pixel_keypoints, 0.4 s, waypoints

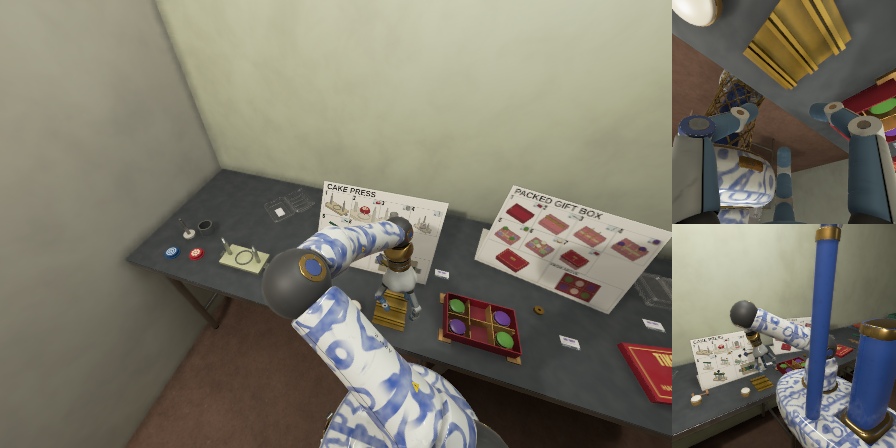R 189 235 722, 17 86 48, 98 -12 -14, 65, tips 0 -41 146, 35 20 147, -35 21 147. Base. Camera 813, 0 -68 -73

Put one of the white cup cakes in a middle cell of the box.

R525568543514615540546612539t500501500i499500500
